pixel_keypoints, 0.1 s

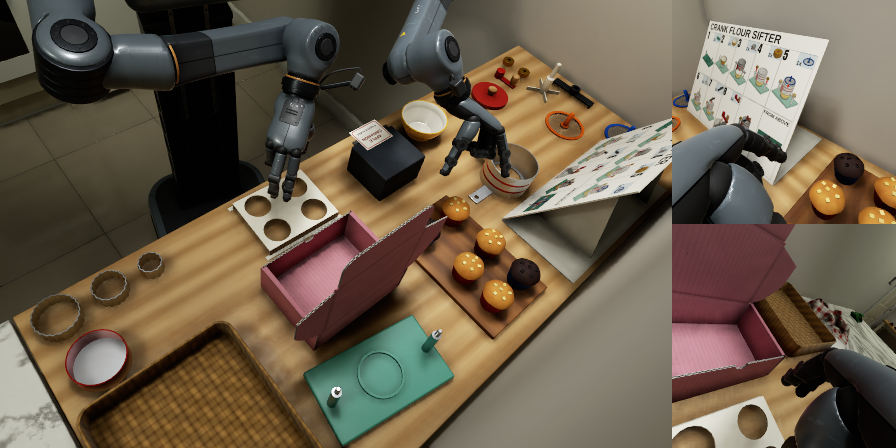R -80 -98 885, -15 59 79, -28 74 -61, 96, tips 17 -13 122, 29 106 123, 6 107 125, -13 40 67. L 260 -102 906, -7 93 36, -96 3 -26, 71, tips 17 13 122, 29 -105 124, 6 -43 75, -13 -40 67. Base. Camera 819, 13 -55 -82

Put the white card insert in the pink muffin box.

R460356521465397518444460520t500504501i499497500m500496500r500500501 L648319500614417499659417501t500500500i500500500m500500500r500499500 B500500500
